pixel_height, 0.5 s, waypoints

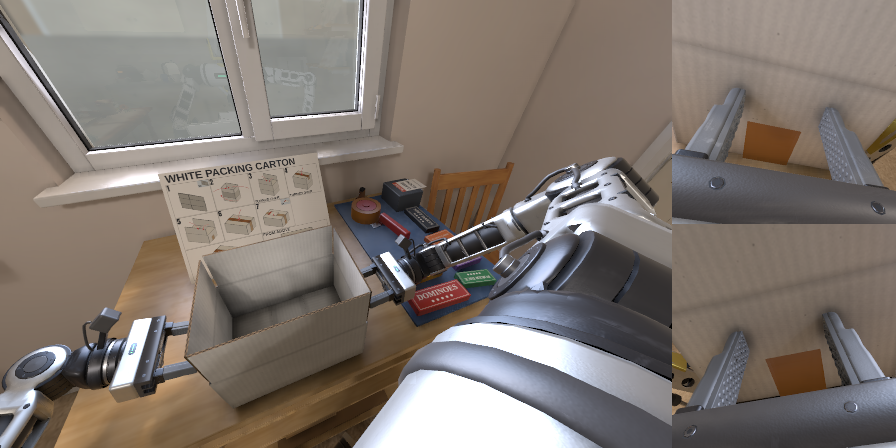R 41 429 300, -93 14 -34, -35 0 94, 60. L -233 427 193, 91 26 34, 35 0 -94, 60. Base. Head -42 38. Camera 514, 0 62 79, 100 0 0

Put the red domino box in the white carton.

R361290083500499499499 L199345084500499501499 B500500500
